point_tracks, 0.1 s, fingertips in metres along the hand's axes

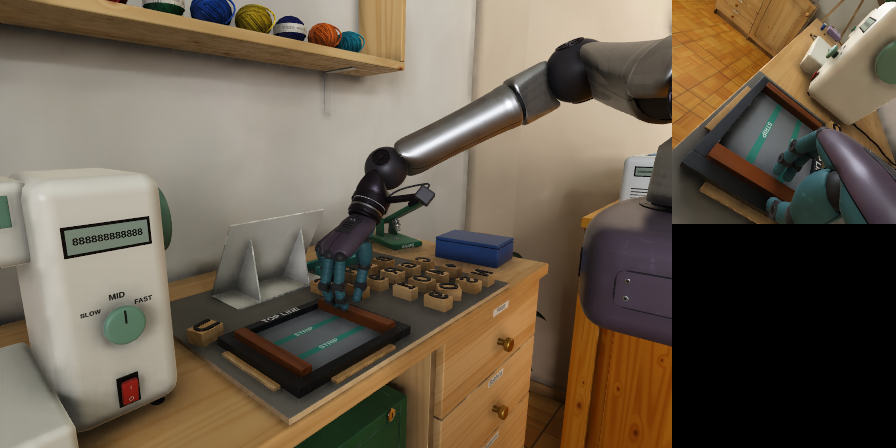R 20 122 675, 1 98 18, -71 13 -69, 24, tips 15 26 124, 24 65 126, 7 66 126, -10 42 56, -22 42 51. Base. Camera 1062, -1 -98 -20
0: (347.2, 225.6, 0.653)
1: (356.3, 293.7, 0.690)
2: (337.8, 300.6, 0.660)
3 thumb: (0.015, 0.026, 0.124)
4 index: (0.024, 0.065, 0.126)
5 middle: (0.007, 0.066, 0.126)
6 ring: (-0.010, 0.042, 0.056)
7 little: (-0.022, 0.042, 0.051)
base: (0.000, 0.000, 0.000)

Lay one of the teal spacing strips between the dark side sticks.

0: (349.5, 209.9, 0.671)
1: (359.3, 277.4, 0.707)
2: (339.2, 282.8, 0.679)
4 index: (0.024, 0.067, 0.126)
5 middle: (0.007, 0.067, 0.126)
6 ring: (-0.010, 0.040, 0.060)
7 little: (-0.021, 0.041, 0.055)
